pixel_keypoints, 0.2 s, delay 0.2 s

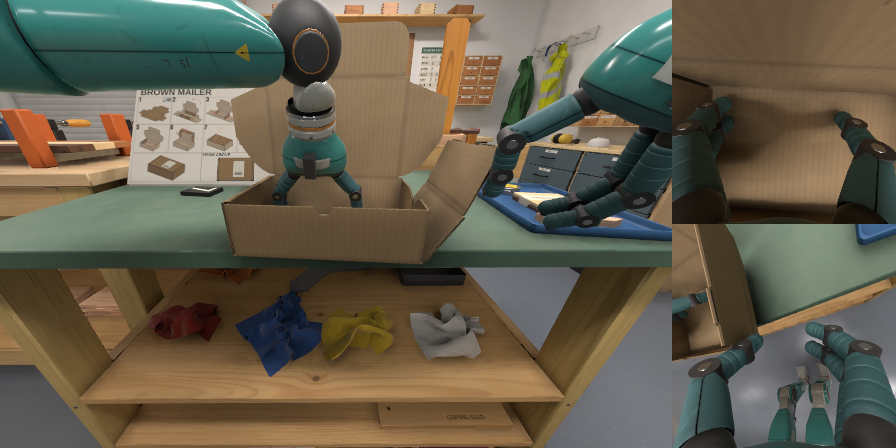R 200 -28 234, -22 61 76, 91 41 -8, 47, tips 0 -32 146, 12 32 147, -12 32 147. L -30 -22 397, 0 67 75, 100 7 -6, 114, tips 0 67 145, 12 -65 147, -12 -65 147. Base. Head 0 24. Camera 1012, 0 -91 -40

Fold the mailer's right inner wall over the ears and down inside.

R757203633615398543677430561t500499500i500499499m500499500 L476403523515494515449488516t500493502i500501500m500519503 B500500500 E500499
